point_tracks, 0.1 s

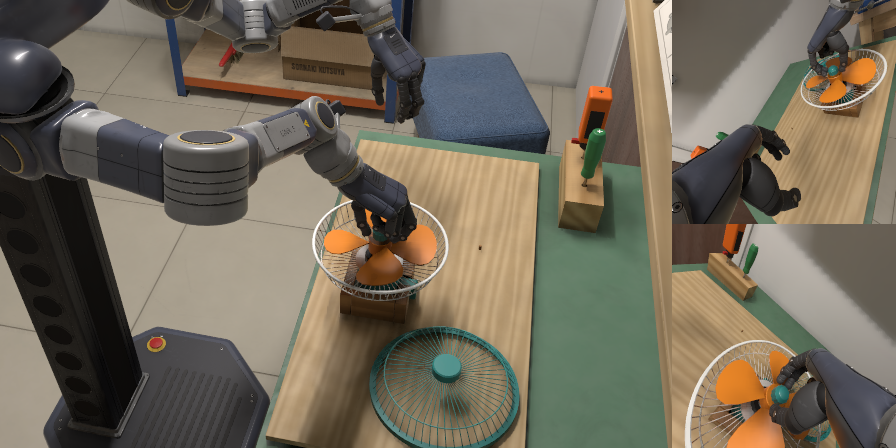R 72 11 1265, 0 73 69, 99 10 -10, 30, tips 15 25 124, 24 69 125, 6 69 125, -10 40 66, -22 40 59. L 103 -214 1432, 0 73 69, -66 -51 54, 48, tips 15 -15 124, 23 -78 126, 6 -78 126, -10 -40 66, -21 -40 59. Base. Camera 1052, 0 -72 -69
0: (383.1, 172.1, 1.182)
1: (364.5, 228.0, 1.267)
2: (395.1, 231.1, 1.262)
3: (0.015, 0.025, 0.124)
4: (0.024, 0.069, 0.125)
5: (0.006, 0.069, 0.125)
6: (-0.010, 0.040, 0.066)
7: (-0.022, 0.040, 0.059)
10: (394.8, 47.9, 1.349)
11: (378.4, 97.7, 1.450)
12: (404.7, 113.9, 1.413)
13: (0.015, -0.015, 0.124)
14: (0.023, -0.078, 0.126)
15: (0.006, -0.078, 0.126)
16: (-0.010, -0.040, 0.066)
17: (-0.021, -0.040, 0.059)
base: (0.000, 0.000, 0.000)

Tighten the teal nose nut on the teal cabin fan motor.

0: (383.5, 172.3, 1.181)
1: (365.3, 231.9, 1.260)
2: (394.7, 227.1, 1.268)
3: (0.016, 0.025, 0.124)
4: (0.024, 0.068, 0.125)
5: (0.006, 0.070, 0.125)
7: (-0.021, 0.039, 0.060)
10: (394.8, 47.9, 1.349)
11: (378.3, 97.8, 1.450)
12: (404.6, 114.0, 1.413)
14: (0.024, -0.079, 0.126)
15: (0.006, -0.079, 0.125)
